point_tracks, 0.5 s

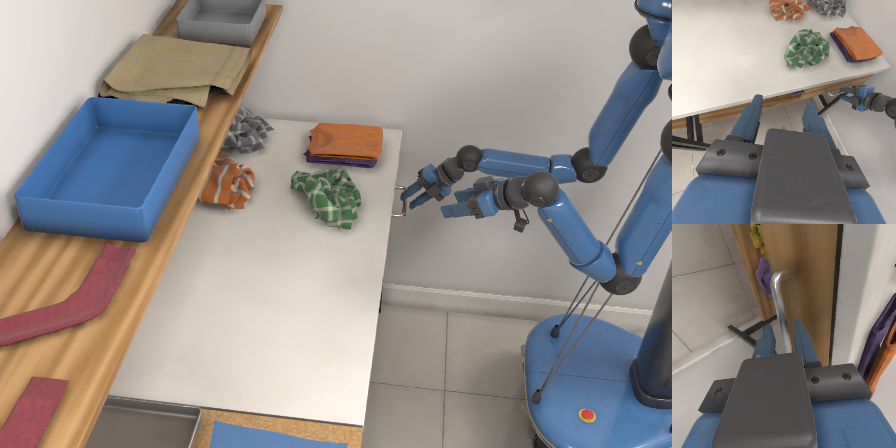R 212 -70 2362, -70 50 51, -70 -62 -36, 29. L 272 -46 1868, -72 13 68, 55 -51 67, 59. Base. Camera 2083, 2 -79 -62
0: (439.9, 177.2, 2.301)
1: (413.6, 204.2, 2.371)
2: (402.5, 193.6, 2.353)
10: (498.0, 195.3, 1.786)
11: (460.9, 194.8, 1.894)
12: (445.5, 211.6, 1.841)
base: (0.000, 0.000, 0.000)

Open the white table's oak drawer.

0: (434.2, 181.4, 2.312)
1: (408.2, 208.0, 2.382)
2: (397.0, 197.5, 2.364)
